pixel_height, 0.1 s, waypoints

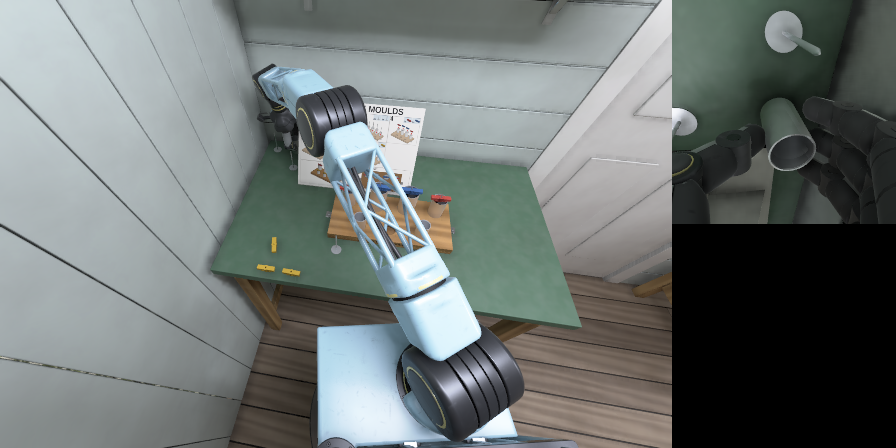R -168 717 925, 16 97 18, 8 -20 98, 36, tips 0 -28 174, 30 25 176, 0 31 178, -30 24 176. Base. Camera 745, 0 82 58, 100 0 0

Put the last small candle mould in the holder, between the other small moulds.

R294138043500499500485t500510498i500497500m500488498r500497500 B500500500
